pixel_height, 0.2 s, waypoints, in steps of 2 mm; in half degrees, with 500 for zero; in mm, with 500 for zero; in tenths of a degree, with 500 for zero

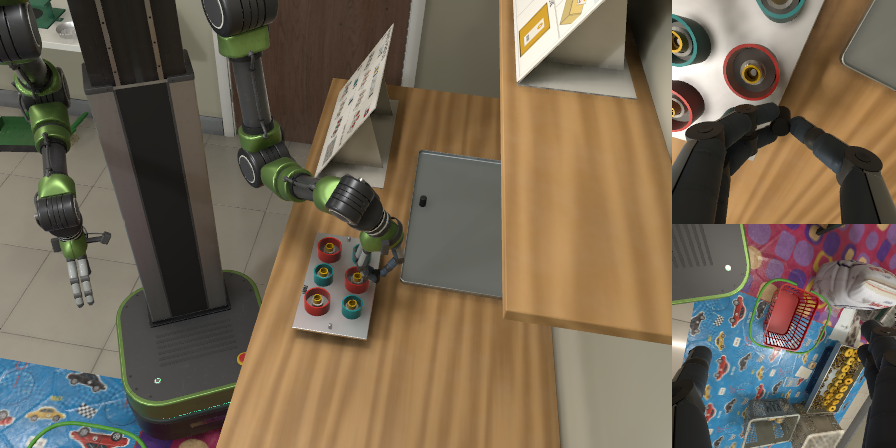R -563 1227 973, 10 94 -33, 29 -34 -89, 126, tips 0 -75 146, 12 74 147, -12 74 147. L 125 1077 904, 1 100 0, 99 -1 14, 8, tips 0 13 145, 12 -13 146, -12 -12 147. Base. Camera 2012, 2 72 70, 100 -3 0

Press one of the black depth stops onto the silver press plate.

R085283392i500500500m500500500 L354289466500507501492t500493497i500505498m500507497 B500500500
